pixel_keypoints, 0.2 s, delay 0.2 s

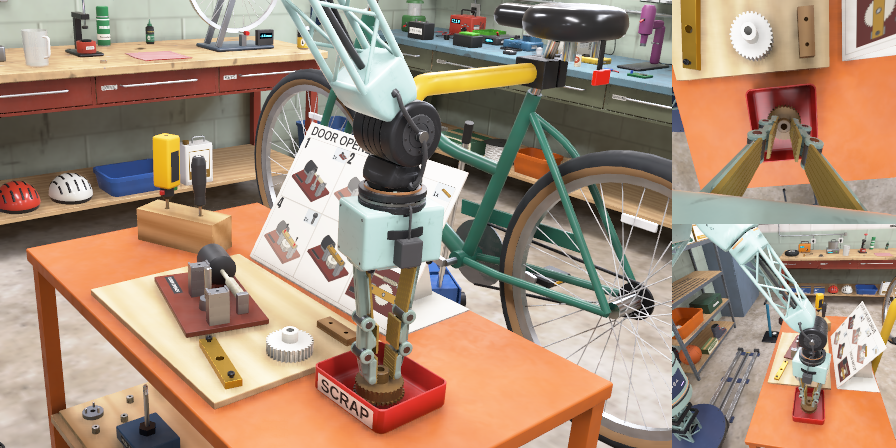R 64 196 1112, -4 94 34, 90 -11 41, 25. Camera 1474, 4 -94 -35

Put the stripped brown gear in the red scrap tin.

R549594502537710506549706497
